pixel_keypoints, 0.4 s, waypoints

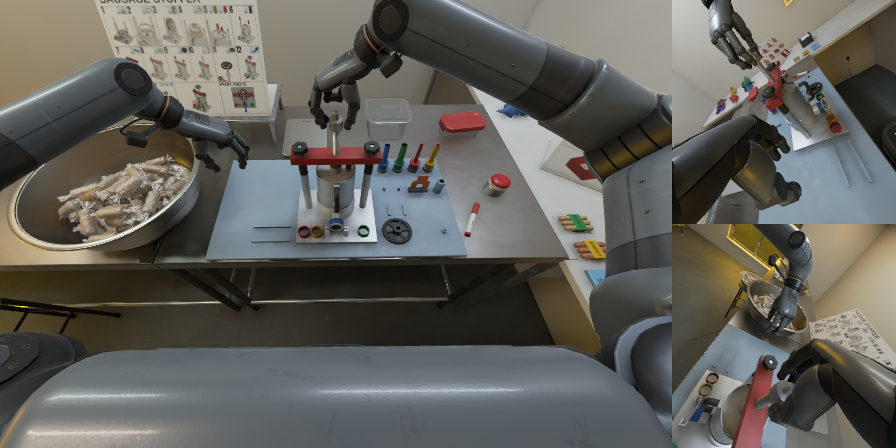R -1 -217 509, 2 52 85, -97 -20 14, 34, tips 16 21 124, 26 71 124, 6 72 124, -13 40 65. L -261 -145 582, 0 52 85, -95 27 -17, 42, tips 17 -17 123, 26 -77 124, 6 -76 124, -13 -41 66. Base. Head 0 58. Camera 653, 0 -52 -85

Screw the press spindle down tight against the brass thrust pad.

R496251496506339517489350476t501502500i500492500m500493500r500500501 L370343502378415500407405502t500500500i500500500m500500500r500500499 B500500500
